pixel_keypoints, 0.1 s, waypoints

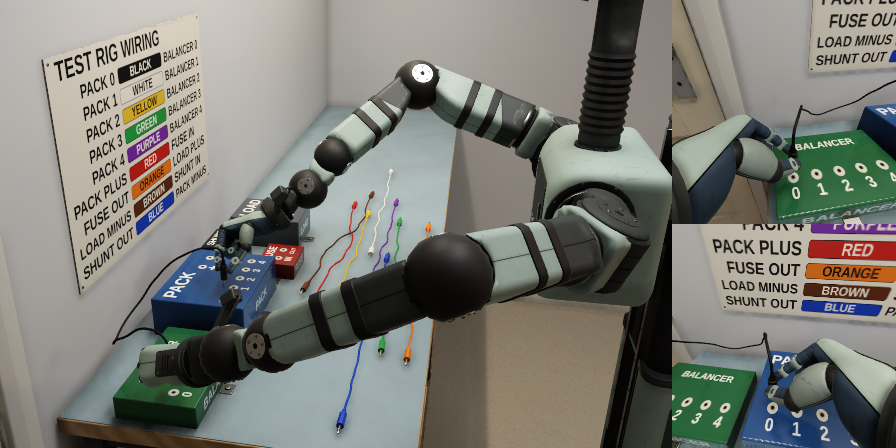R -197 73 1198, -31 89 -32, -90 -17 40, 3, tips 13 26 104, 14 46 106, 5 38 54, -9 35 48. L -239 206 996, -7 34 94, 100 0 7, 1, tips 12 -30 104, 13 -51 105, 5 -37 54, -8 -36 49. Base. Camera 678, 1 -92 -40

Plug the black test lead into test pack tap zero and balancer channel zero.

R413481502393573503385569501t501506498i501493498m500500500r500500500 L320695503341715502329715503t501494498i501507498m500500501r500500500 B500500500
